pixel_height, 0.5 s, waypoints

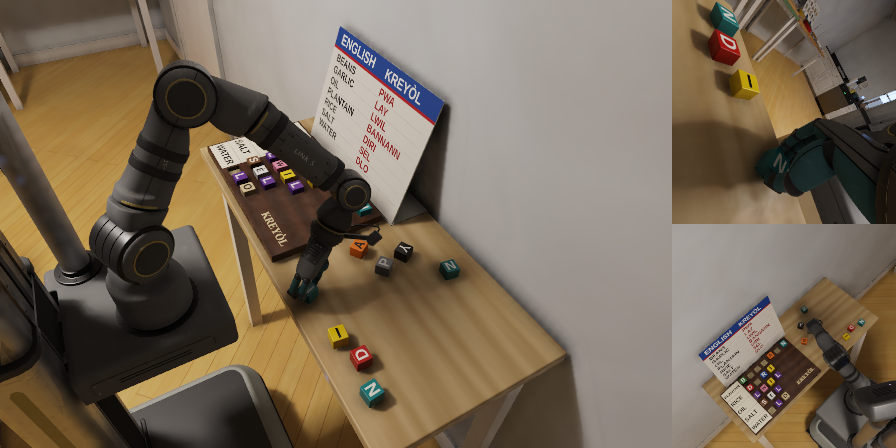R -54 729 576, -14 99 10, -59 0 -81, 25, tips 13 20 104, 17 58 105, 3 58 105. Base. Camera 755, 0 69 72, 100 0 0

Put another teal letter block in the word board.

R306275063500500500485t501512497i500493499m500497499 B500500500
